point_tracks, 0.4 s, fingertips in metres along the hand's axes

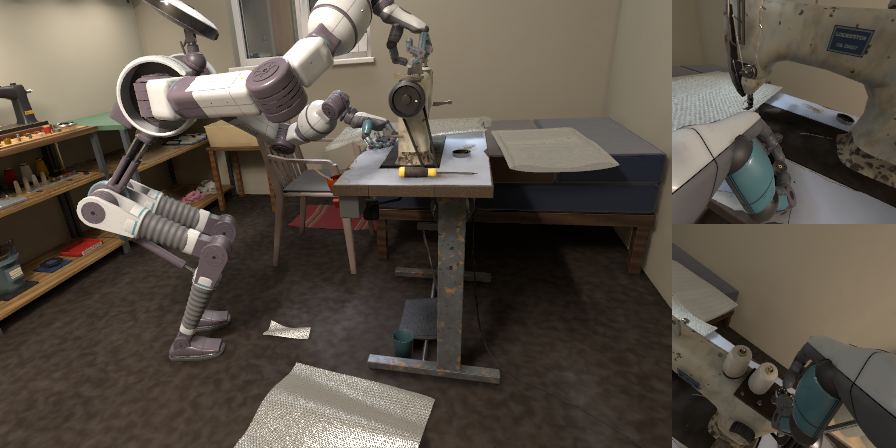R 219 -463 1276, 8 92 39, 98 0 -20, 5, tips 26 39 134, 27 72 135, 8 56 79. L 178 -275 1581, 30 91 -29, -93 21 -30, 8, tips 25 -37 133, 27 -76 135, 9 -56 78. Base. Camera 1132, -8 -92 -39
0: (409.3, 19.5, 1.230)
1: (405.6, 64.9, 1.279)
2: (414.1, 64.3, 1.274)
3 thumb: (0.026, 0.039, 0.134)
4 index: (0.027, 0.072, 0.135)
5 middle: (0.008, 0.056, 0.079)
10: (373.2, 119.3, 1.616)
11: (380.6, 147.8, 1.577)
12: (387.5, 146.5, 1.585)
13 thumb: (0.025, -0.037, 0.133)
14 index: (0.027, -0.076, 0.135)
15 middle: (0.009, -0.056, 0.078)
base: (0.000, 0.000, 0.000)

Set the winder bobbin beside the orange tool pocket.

0: (409.5, 21.4, 1.231)
1: (406.6, 66.7, 1.279)
2: (413.5, 66.2, 1.275)
3 thumb: (0.026, 0.049, 0.130)
4 index: (0.028, 0.065, 0.131)
5 middle: (0.009, 0.056, 0.079)
10: (373.3, 119.4, 1.616)
11: (381.6, 147.6, 1.578)
12: (386.6, 146.8, 1.584)
13 thumb: (0.026, -0.043, 0.131)
14 index: (0.027, -0.071, 0.133)
15 middle: (0.009, -0.056, 0.079)
